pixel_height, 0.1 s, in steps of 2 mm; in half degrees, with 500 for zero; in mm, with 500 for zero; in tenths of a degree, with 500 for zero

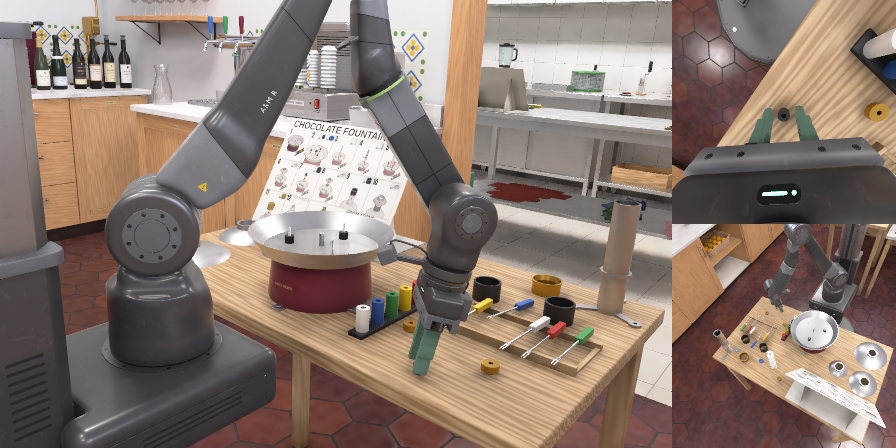R 136 437 788, -20 98 -1, -2 0 100, 32. Base. Camera 1219, 1 29 96, 100 -3 0

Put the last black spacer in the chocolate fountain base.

R418362388500500500500 B500500500
